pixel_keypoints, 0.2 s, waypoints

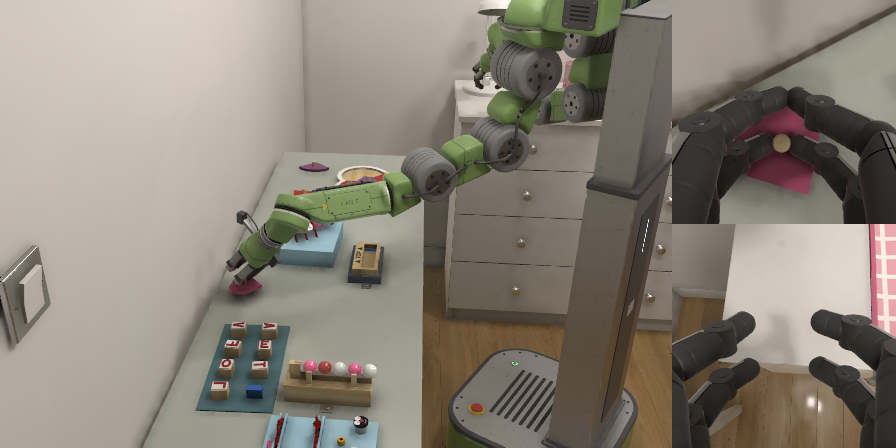R 506 -471 2433, 2 39 92, 100 1 -3, 35, tips 18 -26 146, 18 26 146, -18 26 147, -18 -26 147. L -217 108 1672, -51 52 69, 60 -36 72, 0, tips 18 8 147, 18 -4 147, -18 -14 147, -18 11 146. Base. Camera 899, -1 -89 -45

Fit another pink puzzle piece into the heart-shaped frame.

R658254500645286500659286500t500500500i500500500m500500500r500500500 L431476502411514502405519502t500496498i500505497m500505498r500494498 B500500500
